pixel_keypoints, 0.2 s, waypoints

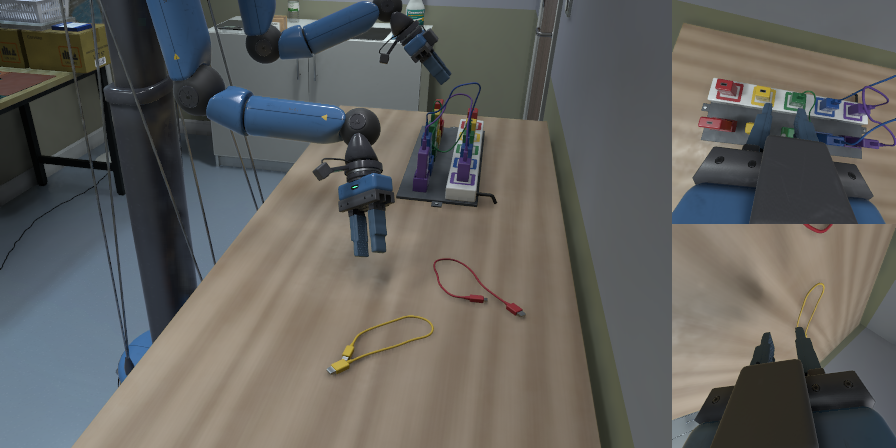R 59 42 1081, 7 97 -22, 66 -21 -72, 33. L 274 -377 1568, 66 73 18, -25 45 -86, 34. Base. Camera 1478, 0 -88 -48

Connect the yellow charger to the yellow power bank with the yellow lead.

R528442497523543497544536497 L577224496606283496608275496 B500499500
